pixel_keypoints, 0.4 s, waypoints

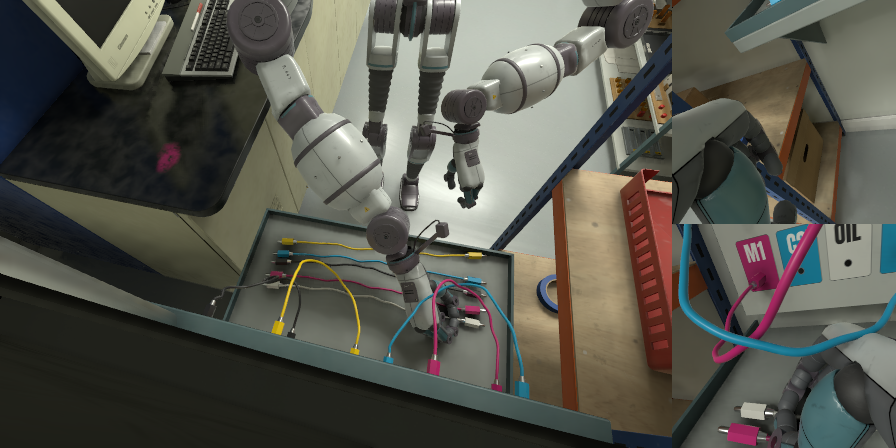R 253 208 707, 73 45 51, -24 87 -43, 0, tips 27 47 133, 28 64 135, 9 55 88. L 350 -85 960, 7 47 88, -34 -82 46, 17, tips 24 -32 133, 26 -84 135, 9 -54 93. Base. Camera 1539, -7 -46 -88

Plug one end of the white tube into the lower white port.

R583614489618635489617650489t502527483i505477482m500500493 L630417500t500500500i499499500m500500500 B500500500
